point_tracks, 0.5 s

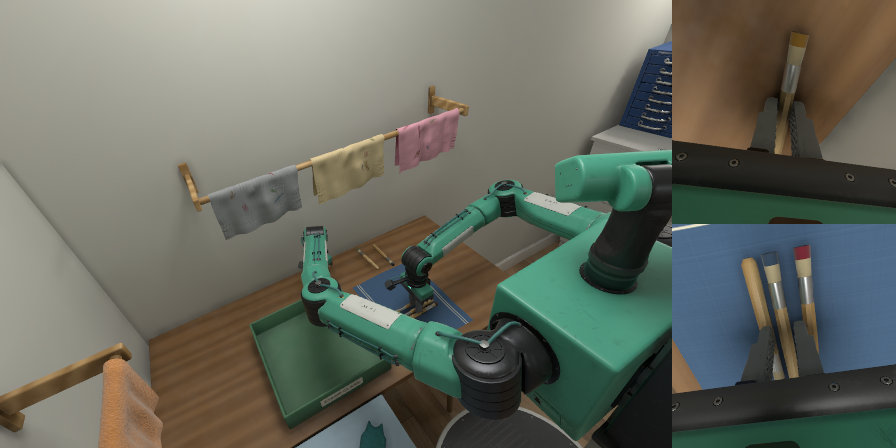R 267 274 1121, 12 79 60, -46 -49 74, 20. L -67 195 1324, 3 73 68, -75 -44 50, 14. Base. Camera 1730, -13 -79 -60
0: (415.4, 280.1, 1.049)
1: (418.6, 308.9, 1.106)
2: (410.9, 300.8, 1.136)
10: (316.1, 251.9, 1.241)
11: (315.0, 270.0, 1.332)
12: (321.2, 274.4, 1.315)
base: (0.000, 0.000, 0.000)

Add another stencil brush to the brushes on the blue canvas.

0: (415.7, 272.8, 1.045)
1: (419.1, 302.5, 1.100)
2: (410.9, 293.7, 1.133)
10: (317.4, 247.1, 1.223)
11: (316.6, 266.1, 1.312)
12: (322.0, 269.8, 1.298)
